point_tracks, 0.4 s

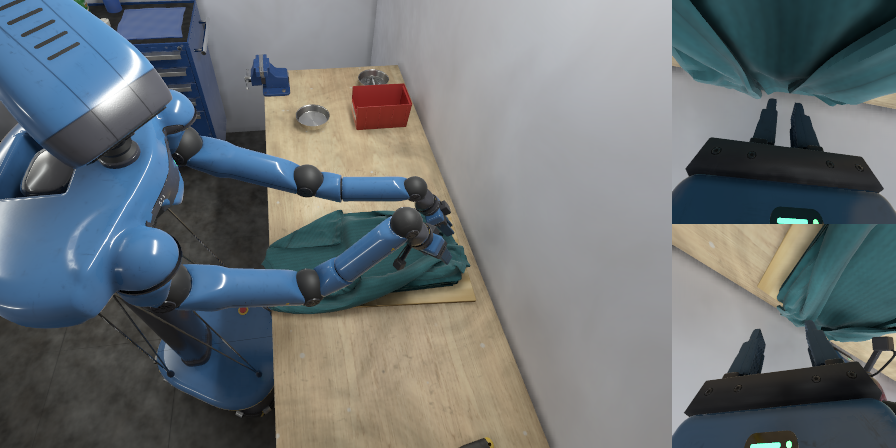R 283 85 1059, 52 39 76, -70 -32 64, 57. L 370 15 1244, 62 53 58, 1 -75 67, 22. Base. Camera 1991, 3 -58 -81
0: (420.8, 237.7, 0.968)
1: (447.9, 258.3, 1.034)
2: (423.9, 248.2, 1.084)
10: (430.0, 207.4, 1.174)
11: (445.9, 222.8, 1.258)
12: (448.2, 232.5, 1.230)
base: (0.000, 0.000, 0.000)

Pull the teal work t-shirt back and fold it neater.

0: (424.7, 227.1, 0.930)
1: (452.5, 249.3, 0.997)
2: (427.5, 239.2, 1.046)
10: (433.3, 198.1, 1.136)
11: (449.5, 214.6, 1.220)
12: (452.0, 224.4, 1.192)
